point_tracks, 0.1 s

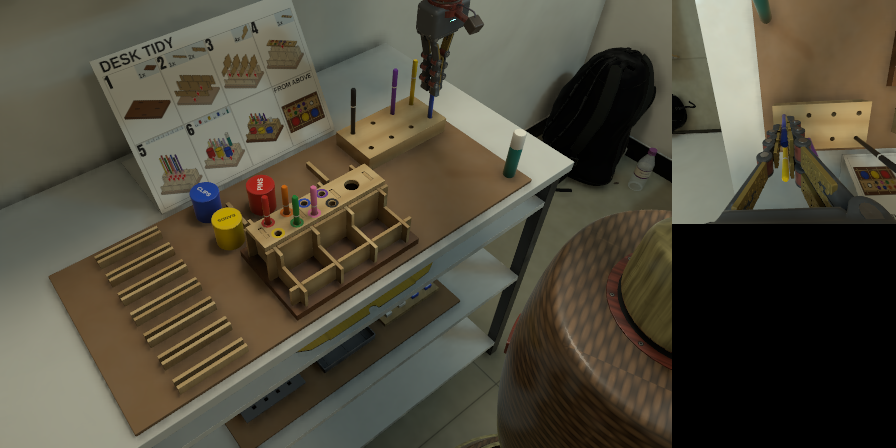R 201 -290 1205, 2 67 74, -80 46 -39, 7. Base. Camera 1604, -1 -68 -74
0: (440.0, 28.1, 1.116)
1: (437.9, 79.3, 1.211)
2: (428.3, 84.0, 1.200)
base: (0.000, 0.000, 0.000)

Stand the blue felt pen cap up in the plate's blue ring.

0: (441.6, 10.9, 1.089)
1: (437.6, 65.5, 1.182)
2: (430.3, 68.9, 1.173)
